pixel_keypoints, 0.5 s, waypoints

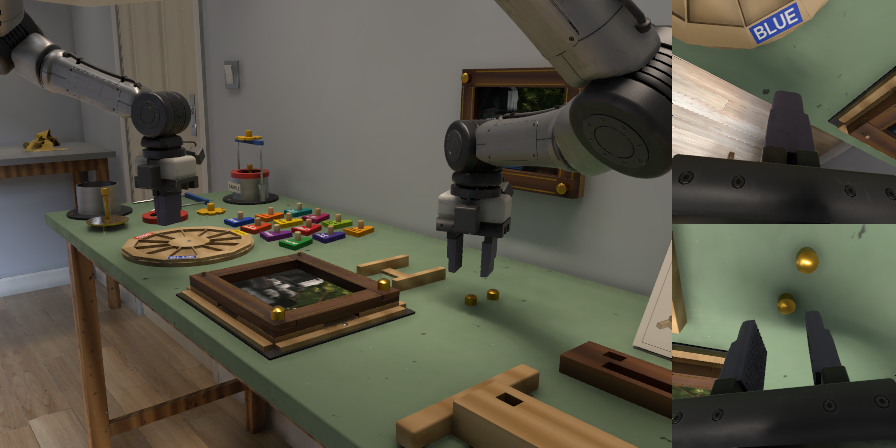R 198 59 879, 0 97 23, 89 11 -45, 36. L -285 -12 1021, 1 97 23, 88 11 -47, 0. Base. Camera 325, 0 -97 -23

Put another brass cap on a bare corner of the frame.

R637482511615595510652604511 L327383500337489500328487500 B500500500
